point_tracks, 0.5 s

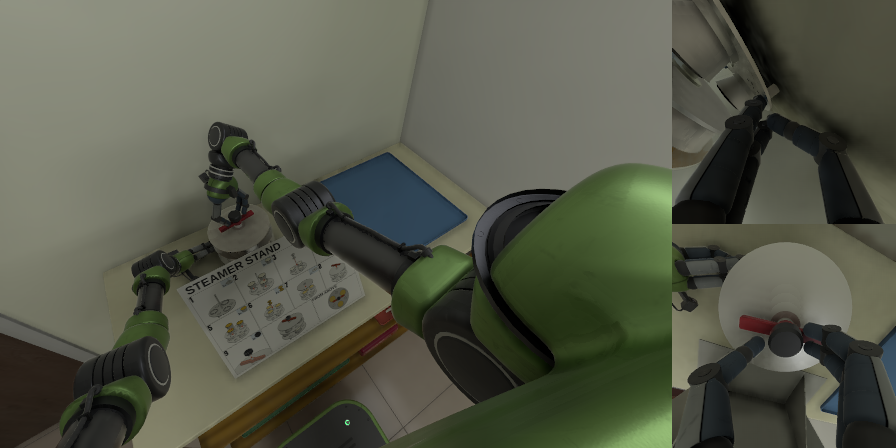R -307 -26 865, 0 62 78, 49 -68 54, 42, tips 0 -30 145, 12 29 146, -12 29 147. L -426 85 975, 42 -30 86, -69 50 52, 0, tips 0 -9 135, 12 -28 158, -12 -12 156. Base. Head -33 51. Camera 838, 0 -62 -78
0: (220.4, 185.3, 0.771)
1: (225.7, 221.3, 0.848)
2: (239.8, 207.5, 0.882)
3: (0.000, -0.030, 0.145)
4: (0.012, 0.029, 0.146)
5: (-0.012, 0.029, 0.147)
10: (177.6, 262.7, 0.872)
11: (207.8, 249.3, 0.980)
12: (210.6, 246.6, 0.970)
13: (0.000, -0.009, 0.135)
14: (0.012, -0.028, 0.158)
15: (-0.012, -0.012, 0.156)
base: (0.000, 0.000, 0.000)
head: (-0.576, 0.898)

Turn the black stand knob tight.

0: (220.4, 185.1, 0.772)
1: (226.5, 220.1, 0.851)
2: (239.0, 208.4, 0.880)
3: (0.000, -0.026, 0.146)
4: (0.012, 0.026, 0.147)
5: (-0.012, 0.024, 0.147)
10: (178.7, 263.8, 0.875)
11: (208.6, 250.8, 0.984)
12: (211.5, 248.1, 0.974)
13: (0.000, -0.011, 0.134)
14: (0.012, -0.010, 0.155)
15: (-0.012, -0.010, 0.155)
head: (-0.579, 0.898)
